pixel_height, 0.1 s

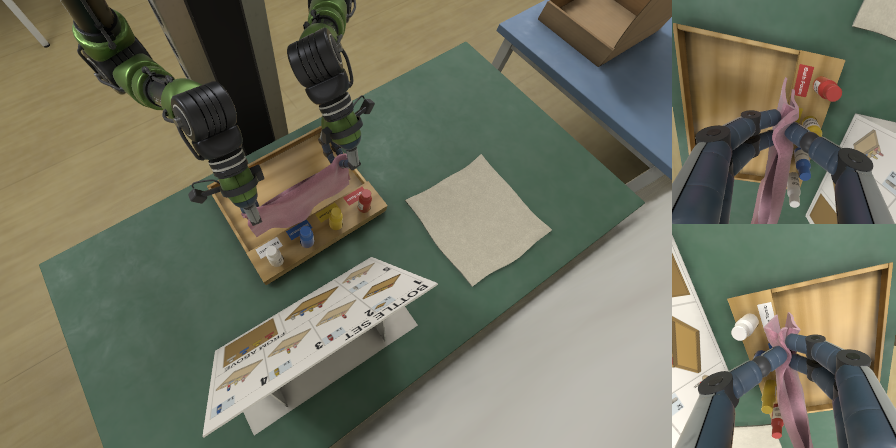R -168 662 309, -1 100 -1, -46 0 89, 0, tips 0 -6 142, 12 10 145, -12 11 146. L 16 661 431, 0 100 0, 63 0 -77, 3, tips 0 9 142, 12 -11 145, -12 -12 145. Base. Camera 844, 1 92 39, 100 -1 0

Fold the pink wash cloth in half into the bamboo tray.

R254211151t500512495i500488495m500487494 L339163152500500500497t500486494i500514494m500514494 B500500500
